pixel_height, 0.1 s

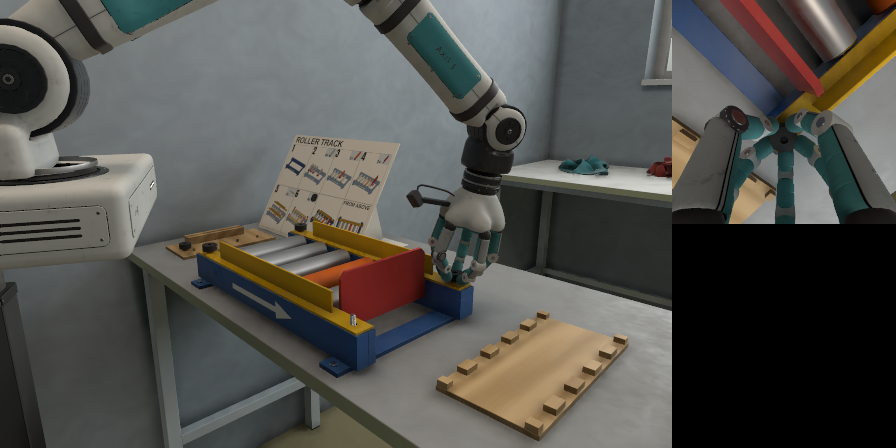R 202 297 785, -17 98 10, 82 9 56, 22, tips 0 -23 145, 19 -10 147, 12 13 146, -8 14 144, -17 -5 145. Base. Camera 378, 0 26 97, 100 2 0

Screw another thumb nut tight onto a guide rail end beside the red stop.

R455271082492553507485t500513493i472511480m486479485r508484491l524511482 B500500500
